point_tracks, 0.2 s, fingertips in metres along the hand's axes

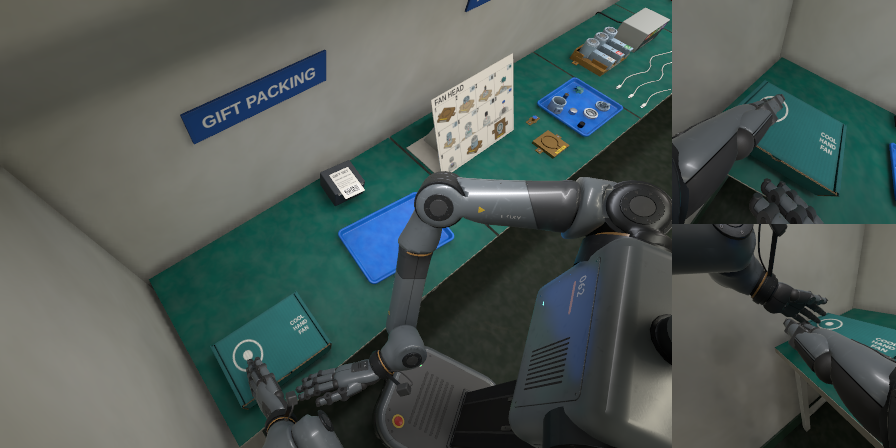R 11 436 829, -24 94 25, -97 -26 3, 28, tips 58 103 74, 33 143 96, 6 153 101, -22 145 97. L -112 355 856, 40 -22 89, 92 6 -39, 28, tips 58 -103 74, 33 -143 97, 6 -153 102, -22 -145 97. Base. Camera 1838, 2 -50 -87
0: (352.6, 366.8, 0.799)
1: (349.6, 412.8, 0.828)
2: (329.6, 407.1, 0.830)
3 thumb: (0.058, 0.103, 0.074)
4 index: (0.033, 0.143, 0.096)
5 middle: (0.006, 0.153, 0.101)
6 ring: (-0.022, 0.145, 0.097)
10: (259.0, 404.3, 0.749)
11: (296.9, 372.9, 0.846)
12: (279.7, 368.4, 0.865)
13 thumb: (0.058, -0.103, 0.074)
14 index: (0.033, -0.143, 0.097)
15 middle: (0.006, -0.153, 0.102)
16 ring: (-0.022, -0.145, 0.097)
base: (0.000, 0.000, 0.000)

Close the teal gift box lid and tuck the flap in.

0: (354.2, 367.2, 0.798)
1: (351.1, 413.3, 0.827)
2: (331.2, 407.7, 0.828)
4 index: (0.034, 0.142, 0.096)
5 middle: (0.006, 0.152, 0.102)
6 ring: (-0.022, 0.144, 0.097)
10: (259.4, 404.9, 0.752)
11: (297.4, 373.4, 0.849)
12: (280.1, 369.0, 0.869)
13 thumb: (0.058, -0.104, 0.074)
14 index: (0.033, -0.142, 0.096)
15 middle: (0.006, -0.152, 0.102)
16 ring: (-0.022, -0.144, 0.097)
base: (0.000, 0.000, 0.001)
